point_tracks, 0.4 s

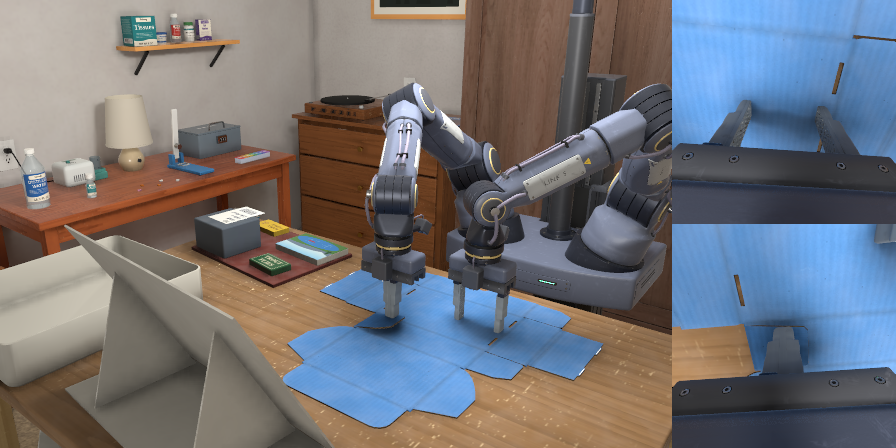R 105 160 1175, 1 94 33, 77 20 -60, 0. L 264 175 1164, 1 94 33, 77 20 -60, 70. Base. Camera 570, -1 -94 -33
0: (392.3, 249.0, 1.135)
1: (386.7, 307.3, 1.181)
2: (395.6, 310.3, 1.169)
10: (481.8, 257.6, 1.124)
11: (500.3, 325.0, 1.136)
12: (456.2, 310.7, 1.191)
base: (0.000, 0.000, 0.000)

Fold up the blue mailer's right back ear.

0: (398.7, 225.2, 1.200)
1: (393.2, 281.4, 1.246)
2: (401.8, 284.0, 1.233)
10: (482.0, 263.1, 1.127)
11: (500.4, 330.1, 1.140)
12: (456.3, 315.6, 1.194)
